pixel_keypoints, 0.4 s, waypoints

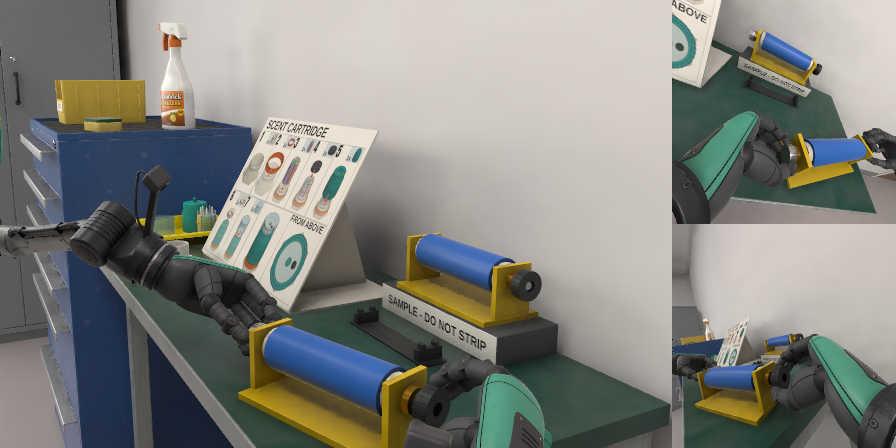R 87 162 618, -44 16 88, 59 -69 42, 30, tips 14 24 124, 23 68 125, 6 70 125, -10 43 56, -22 42 51. L -90 123 796, 56 62 -55, -69 -2 -73, 24, tips 15 -25 124, 22 -64 126, 3 -64 125, -12 -58 122, -27 -60 109. Base. Camera 342, 0 -98 -20

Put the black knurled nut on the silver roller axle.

R717739552586774501610765507t503530490i498486496m500485494r500500500l501499500 L373557500411661507430658493t502471490i499519493m501508497r500500500l500500500 B500500500
